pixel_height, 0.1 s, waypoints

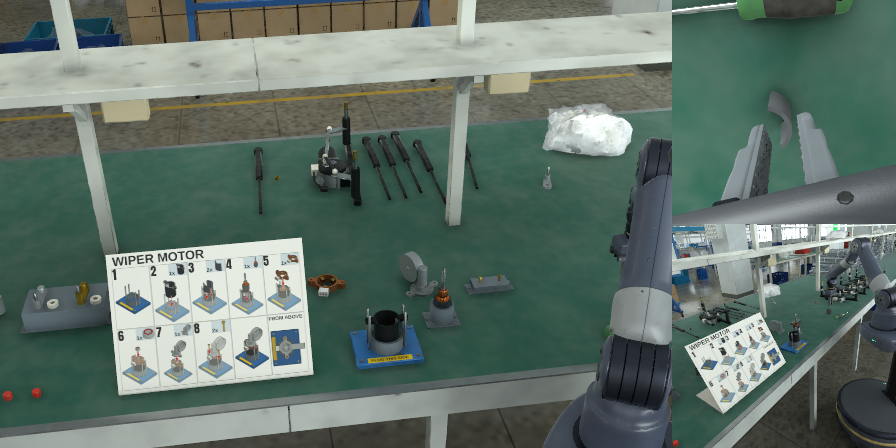R 667 1105 1512, 0 100 0, -99 0 -15, 24. Base. Camera 1200, -1 53 85, 100 2 0

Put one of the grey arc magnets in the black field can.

R624289057500501500500
